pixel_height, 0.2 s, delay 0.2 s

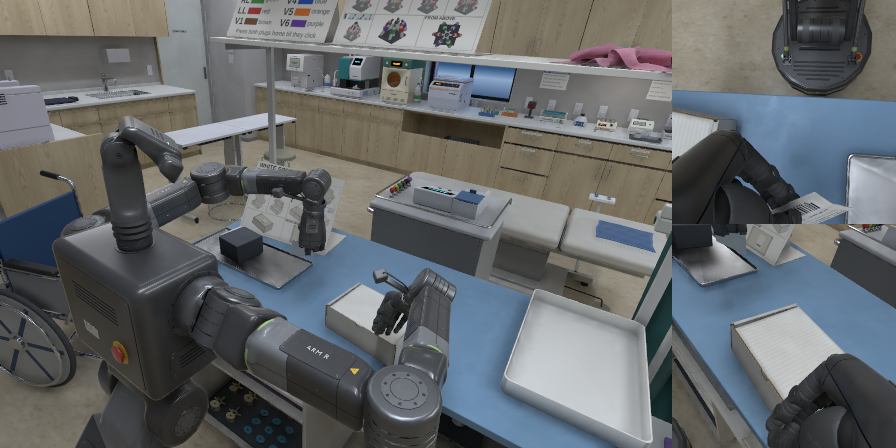R 129 636 719, -39 92 -5, 9 9 99, 0, tips 15 41 124, 22 51 126, 4 50 125, -13 51 122, -28 53 110. L -73 587 1024, -14 74 66, -4 -67 74, 0, tips 15 -38 124, 21 -49 125, 4 -52 124, -13 -48 122, -28 -59 109. Base. Camera 788, 2 45 89, 100 -4 0

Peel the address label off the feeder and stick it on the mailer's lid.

R375330152500498503500t501503499i499497499m500500500r500500500l500501500 L315251202500565502500t500495499i500499500m500502499r500500500l501500500 B500500500
